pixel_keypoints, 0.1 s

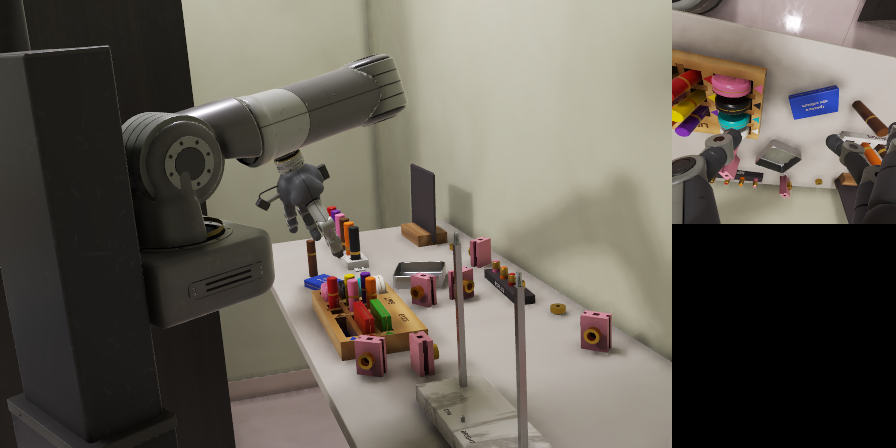R -24 33 1763, 38 85 36, -35 -22 91, 110, tips 0 -67 176, 30 124 157, 0 66 178, -30 122 160. Base. Camera 593, -8 -97 -24

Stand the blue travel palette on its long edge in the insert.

R460454508497533512471512511t500500500i500499501m500500501r500504496 B500500500
